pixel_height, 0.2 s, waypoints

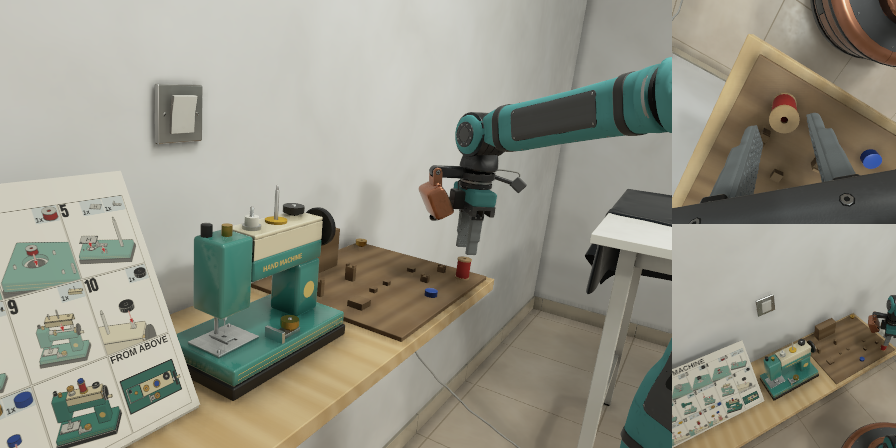R 291 325 1091, 0 100 0, 16 0 -99, 41. Base. Camera 405, 2 27 96, 100 -7 0

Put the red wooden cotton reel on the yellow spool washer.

R465249069 B500500500
